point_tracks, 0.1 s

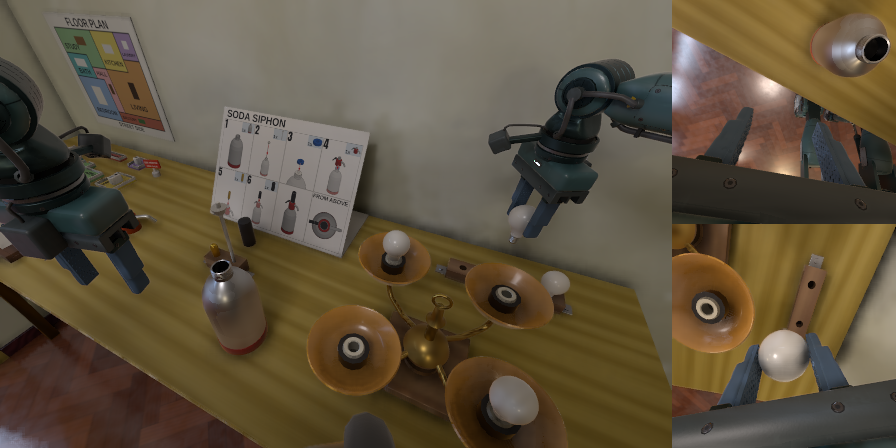R 315 -7 504, -1 76 65, -4 -65 76, 45. L -274 65 365, 0 77 64, 98 12 -13, 62. Base. Camera 528, 0 -77 -63
0: (557.3, 153.6, 0.427)
1: (533.0, 231.6, 0.480)
2: (513.2, 207.1, 0.529)
10: (51.5, 194.0, 0.289)
11: (140.4, 280.9, 0.360)
12: (81.0, 271.5, 0.371)
base: (0.000, 0.000, 0.000)

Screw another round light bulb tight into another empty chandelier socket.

0: (543.9, 143.9, 0.389)
1: (526.8, 228.2, 0.444)
2: (492.8, 205.5, 0.488)
10: (51.4, 194.0, 0.289)
11: (140.4, 280.9, 0.360)
12: (80.9, 271.5, 0.371)
